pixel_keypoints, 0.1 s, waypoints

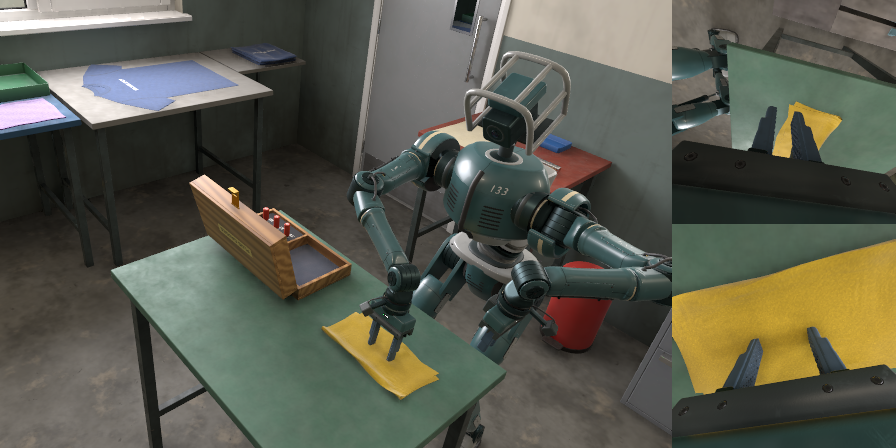R 114 307 1368, -21 88 43, -64 -46 61, 57. L 335 263 1220, -23 73 64, -74 30 -61, 20. Base. Camera 988, 10 -84 -53

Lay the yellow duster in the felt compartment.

R556629504553699506535674502 L672625499644682499654670499 B500500500
